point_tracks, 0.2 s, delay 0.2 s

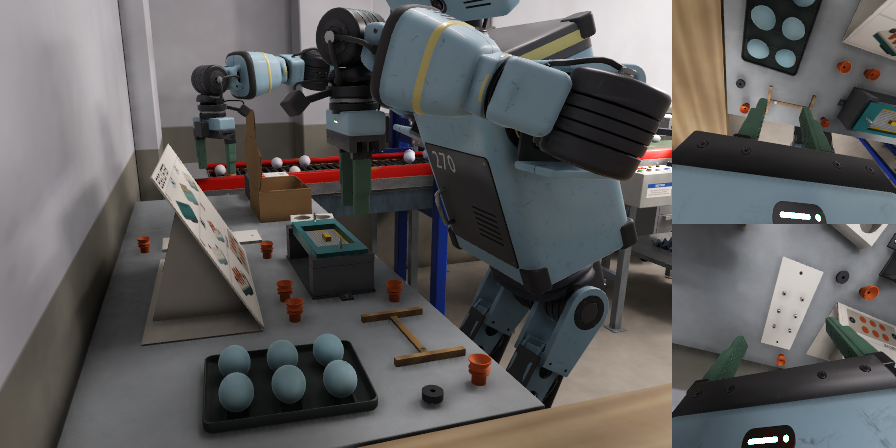R -297 -143 1349, 1 96 27, 73 17 -66, 110. L 26 -31 733, 2 96 26, -27 -25 93, 46. Base. Camera 404, -2 -96 -27
0: (212.0, 116.5, 1.317)
1: (200.7, 162.9, 1.392)
2: (231.4, 168.3, 1.307)
10: (352.8, 109.3, 0.701)
11: (347.0, 195.0, 0.763)
12: (361.8, 205.3, 0.702)
base: (0.000, 0.000, 0.000)

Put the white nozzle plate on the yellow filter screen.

0: (206.3, 136.7, 1.316)
1: (202.2, 180.9, 1.403)
2: (218.2, 189.9, 1.294)
10: (352.8, 109.4, 0.701)
11: (347.0, 195.1, 0.764)
12: (361.8, 205.3, 0.702)
